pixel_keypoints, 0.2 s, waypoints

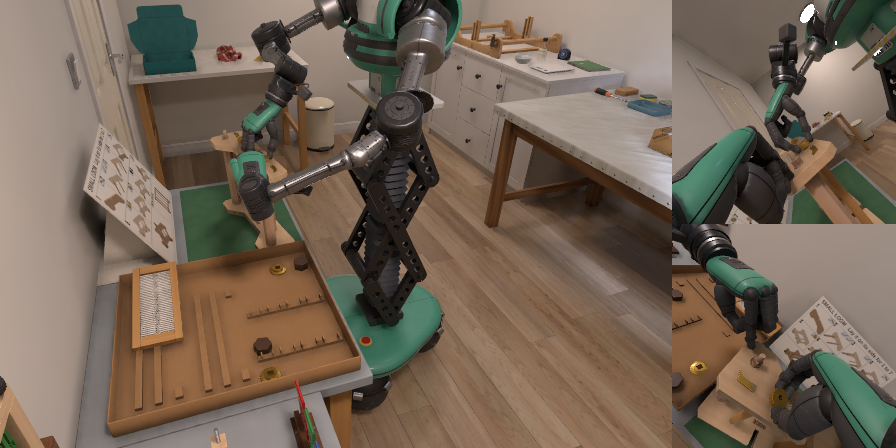R -185 -172 1197, 3 83 55, -85 31 -43, 17, tips 14 31 124, 24 64 125, 5 61 125, -10 43 56, -22 42 50. L -190 -111 1120, -17 19 97, 17 97 -16, 0, tips 21 -43 81, 18 -45 124, 6 -43 75, -10 -40 66, -23 -39 59. Base. Camera 750, 0 -84 -54

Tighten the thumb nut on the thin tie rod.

R420330498429396496422400500t501508497i499495499m500497498r500500500l501500500 L421412506422442505421430506t500500500i504514493m500500500r500500500l500500501 B500500500
